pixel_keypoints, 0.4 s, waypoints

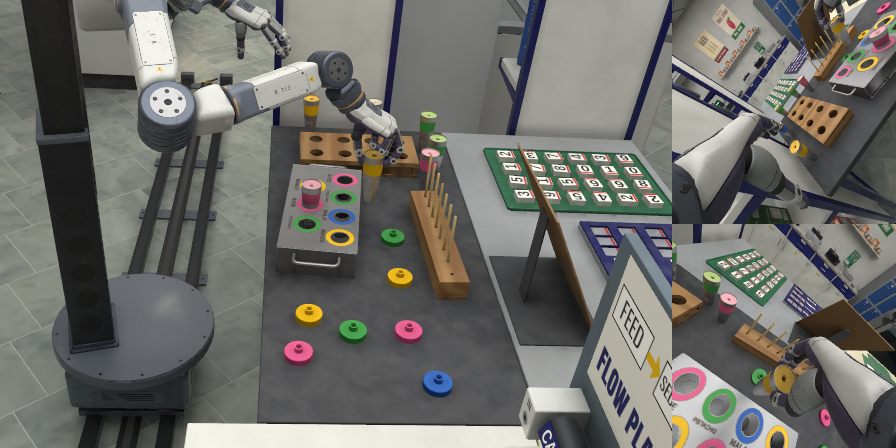R 77 -134 1535, -7 82 57, 100 3 7, 34, tips 15 23 124, 24 71 126, 6 72 125, -10 42 56, -22 41 51. L -183 -419 1851, 20 76 62, -93 -5 35, 96, tips 15 12 123, 21 -106 124, 4 -106 125, -13 -107 122, -28 -104 102. Base. Camera 953, 7 -82 -57

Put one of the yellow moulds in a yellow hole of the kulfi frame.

R519356452503437456523439452t502519495i498489498m500490497r500501499l500501500 L413177500405246500447244500
